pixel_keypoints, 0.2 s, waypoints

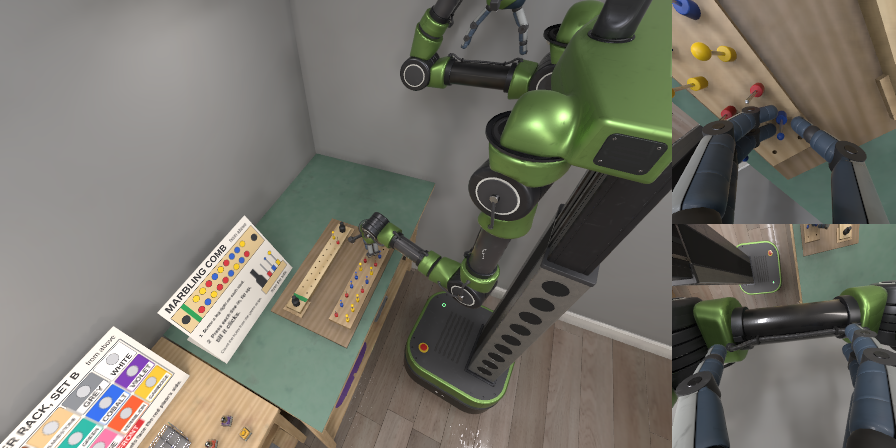R 422 -479 849, 10 65 76, -83 -37 42, 126, tips 0 -75 146, 12 74 147, -12 74 147. L 134 104 1282, 10 65 76, -35 -69 64, 15, tips 0 17 146, 12 -15 146, -12 -15 147. Base. Camera 1898, -9 -65 -76

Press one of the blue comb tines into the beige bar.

R670153500685237500629227500 L531510502531535499533541505t500495500i500505500m500505500 B500500500
